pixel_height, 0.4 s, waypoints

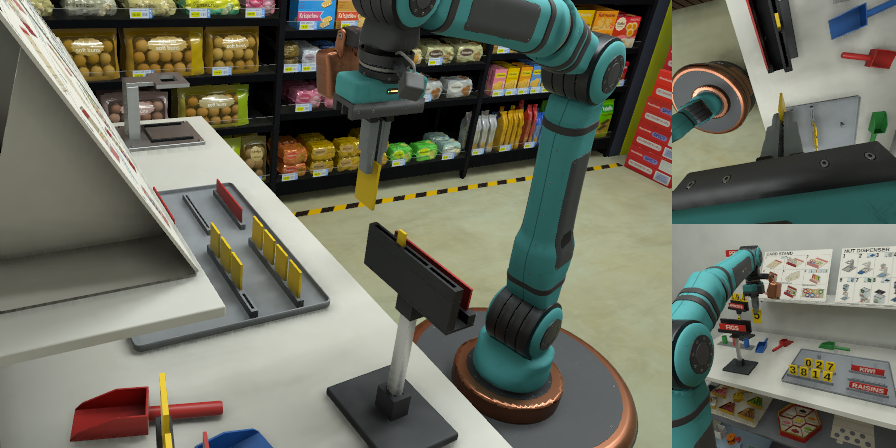R 80 340 803, -1 100 1, -86 0 -52, 3. Camera 678, 5 48 88, 100 -10 0

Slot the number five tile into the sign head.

R401176353500499499497
